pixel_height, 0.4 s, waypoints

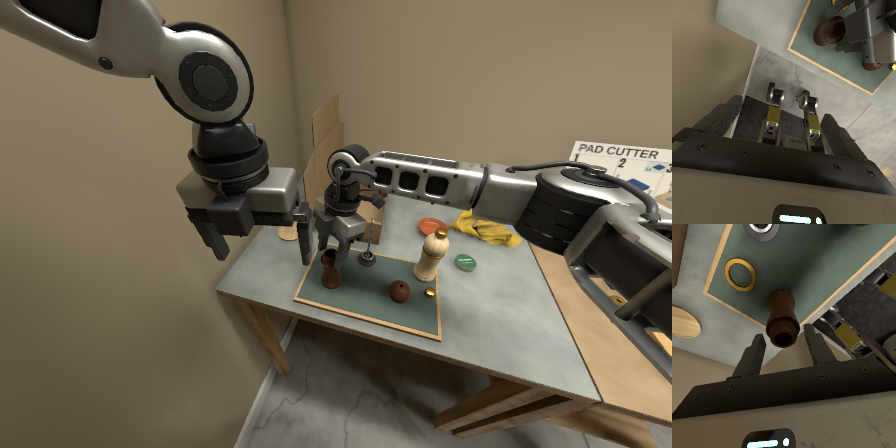R -12 388 326, -17 98 -13, 59 0 -81, 54. L -101 240 204, 0 100 0, 100 0 -7, 110. Base. Camera 508, 0 67 74, 100 0 0

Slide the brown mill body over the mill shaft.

R330253117500500500500 L263251268 B500500500
